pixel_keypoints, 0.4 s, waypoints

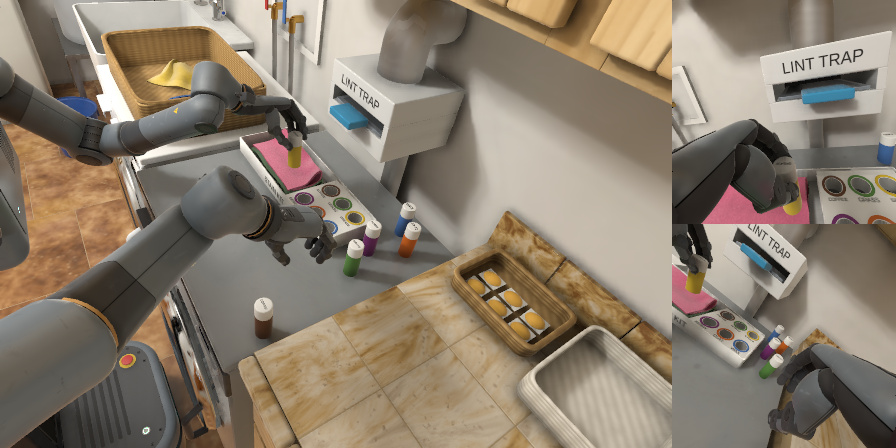R -65 49 695, -1 67 75, 85 -38 36, 34, tips 17 21 123, 26 72 125, 6 72 124, -15 72 121. L -97 -198 933, 40 75 53, -59 65 -47, 26, tips 16 -25 124, 25 -68 125, 6 -67 125, -14 -61 121. Base. Camera 668, 13 -71 -69

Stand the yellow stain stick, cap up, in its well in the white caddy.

R457468500449549501474532499t500500500i500500500m500501500r500500500 L454340451474417457482406450t501488498i500505499m500505499r500500500 B500500500
